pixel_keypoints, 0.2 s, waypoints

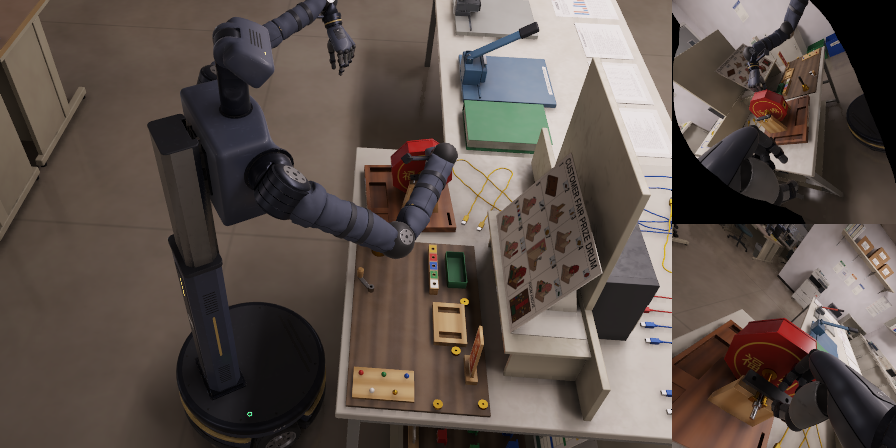R 292 -152 2010, 5 61 79, -1 -79 61, 6, tips 15 32 124, 16 60 125, 7 45 64, -10 42 57, -22 41 52. L 4 -526 2205, -4 73 69, -53 -60 60, 15, tips 15 -26 124, 15 -69 126, 7 -44 74, -10 -40 66, -22 -39 59. Base. Camera 1535, 2 -69 -73

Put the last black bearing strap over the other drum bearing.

R598387500593429502592424499t501507498i501494498m500500500r500500500l501500500 L502219500498265499502270501t500500500i500500500m500500500r500500500l501500500 B500500500
